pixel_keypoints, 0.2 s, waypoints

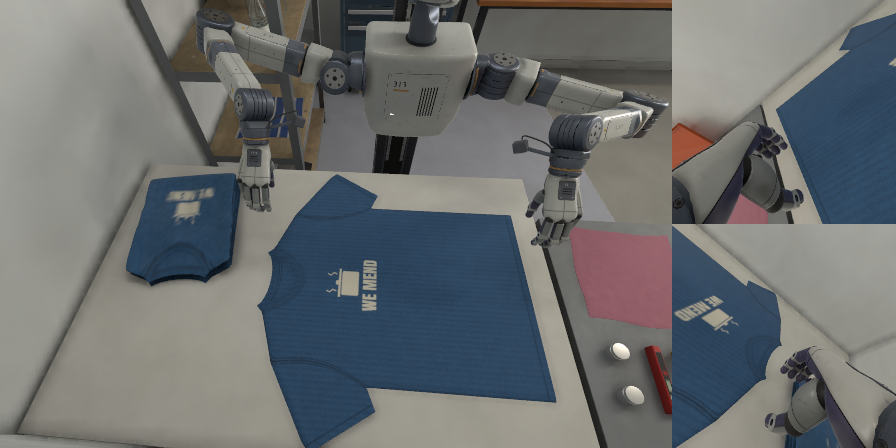R -172 -74 856, 2 54 84, -7 84 -53, 61, tips 14 9 125, 21 85 126, 4 85 125, -12 86 122, -27 84 111. L 465 7 783, 2 54 84, 7 -84 54, 62, tips 15 -9 125, 21 -86 126, 4 -85 125, -12 -86 122, -27 -84 111. Base. Camera 1641, -2 -54 -84

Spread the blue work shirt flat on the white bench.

R432426532444451530438493526t500500500i500501500m500500500r500500500l500501499 L717464553689488543695527550t500500500i500500500m500500500r500500500l500498500 B500500500
